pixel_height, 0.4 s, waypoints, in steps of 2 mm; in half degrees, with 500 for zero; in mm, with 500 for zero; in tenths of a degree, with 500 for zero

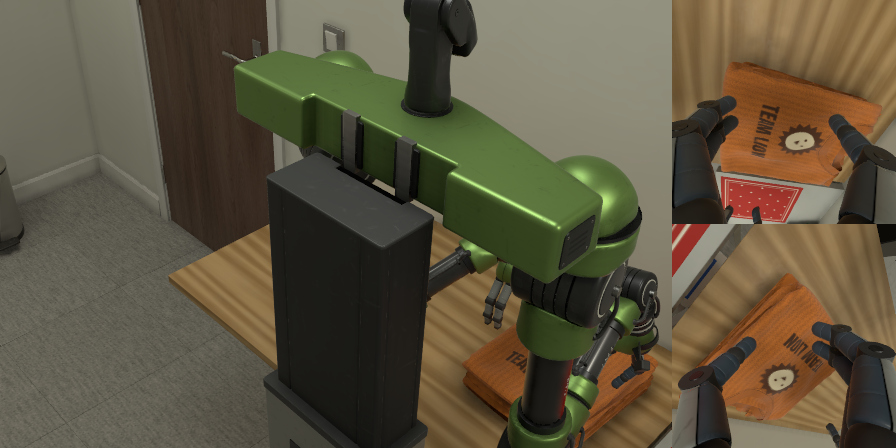R 509 1151 1112, -32 95 1, -94 -32 -8, 60, tips 0 -39 146, 12 37 146, -12 38 146. L 363 1142 1314, 0 100 0, 63 0 78, 100, tips 0 59 146, 12 -58 147, -12 -58 146. Base. Camera 2109, 0 58 82, 100 0 0

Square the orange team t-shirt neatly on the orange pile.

R599394470505547531501t500500499i500500500m500500500 L506305483500500500501t500501500i500500500m500500501 B500500500
